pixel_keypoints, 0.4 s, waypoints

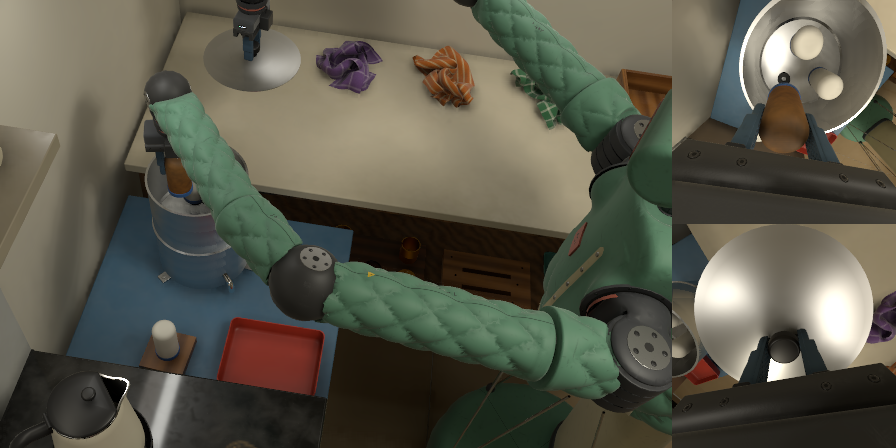R -195 -406 1794, -8 60 80, 30 -75 59, 35. L -331 -119 1613, -8 60 80, 99 -3 12, 49. Camera 1608, 8 -60 -80

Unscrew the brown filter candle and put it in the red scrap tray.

R415175500413247501419230498 L353353459372417460342415463
